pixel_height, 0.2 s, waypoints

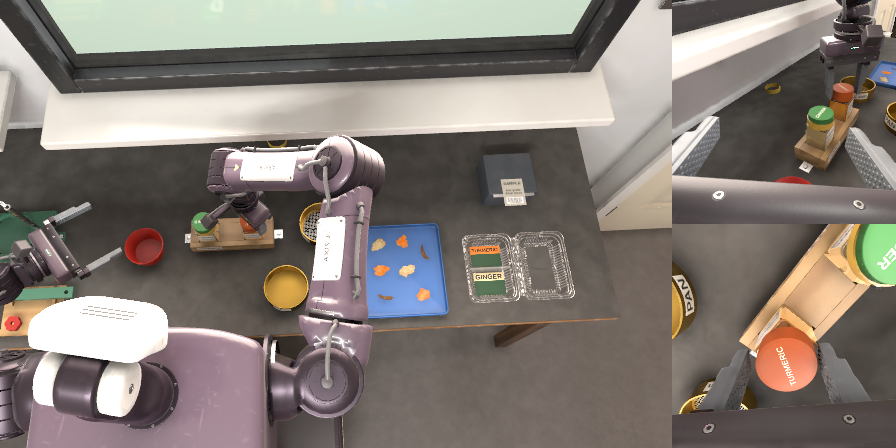R -193 1207 470, 0 100 0, -73 1 68, 58. L -488 1088 401, 74 25 62, 60 15 -78, 110. Base. Camera 1309, 0 93 36, 100 0 0

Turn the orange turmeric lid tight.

R251220103500481500484 L099229222500500500500 B500500500
